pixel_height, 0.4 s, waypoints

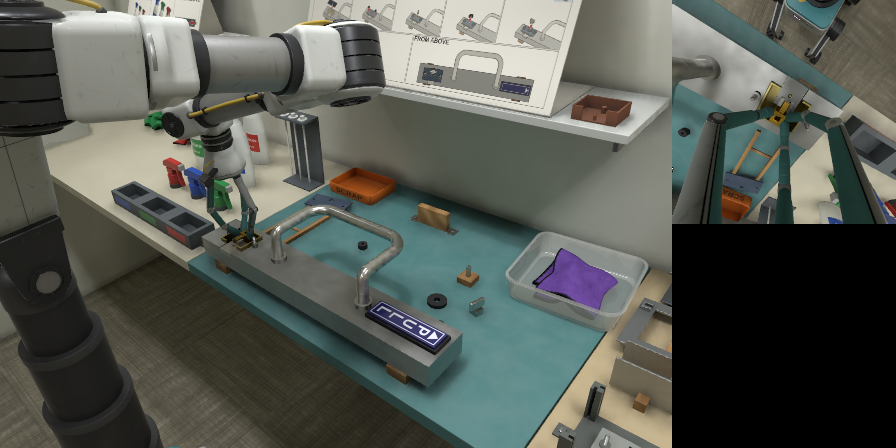R -249 592 967, 5 100 4, -74 1 68, 13, tips 0 -24 201, 6 5 200, -6 5 200. Base. Camera 672, -4 52 85, 100 8 0

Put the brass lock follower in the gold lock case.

R241230079500500500501t500493500i503502500m497502500 B499500500
